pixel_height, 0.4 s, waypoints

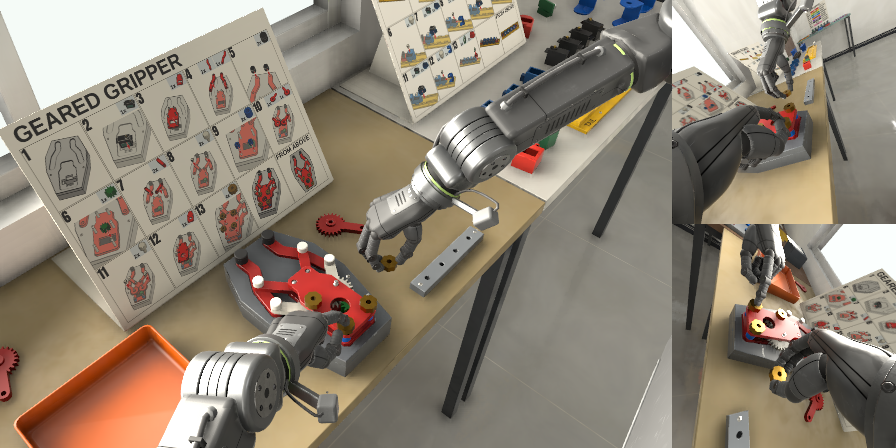R 82 624 533, 1 100 0, -99 1 -16, 16, tips 13 26 104, 20 54 105, 5 53 104, -8 36 47, -18 35 43. L -2 635 383, 30 94 15, -21 22 -95, 0, tips 27 -65 79, 24 -92 102, 4 -33 53, -8 -32 49, -19 -32 46. Base. Camera 701, 1 72 69, 100 -1 0

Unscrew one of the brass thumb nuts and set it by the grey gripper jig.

R388273044501573501485t503510497i499494498m500498500r500500500l500500500 L326361063499500500500t500500500i498504501m500500500r500500500l500500501 B500500500
